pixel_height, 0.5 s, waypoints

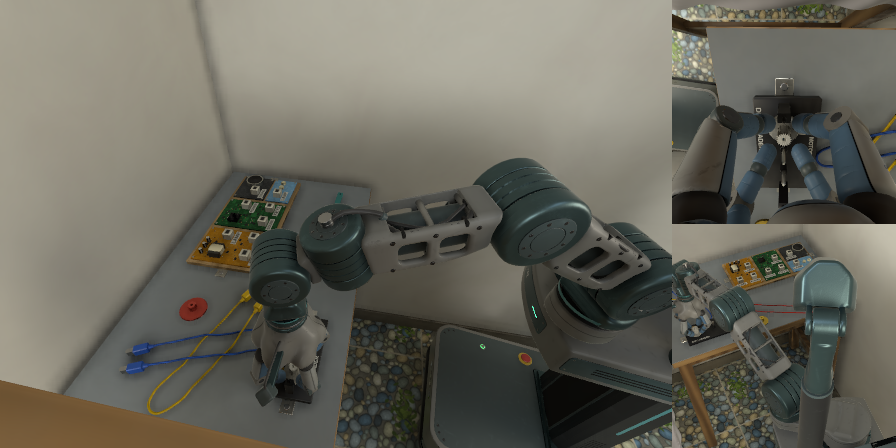R -57 549 238, 0 100 0, -59 0 81, 34, tips 0 -26 157, 26 0 158, 0 26 157, -26 0 157. Base. Camera 596, 2 67 74, 100 -3 0

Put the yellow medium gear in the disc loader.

R307326106503510519500t500500500i500500500m500501500r499500500 B500500500
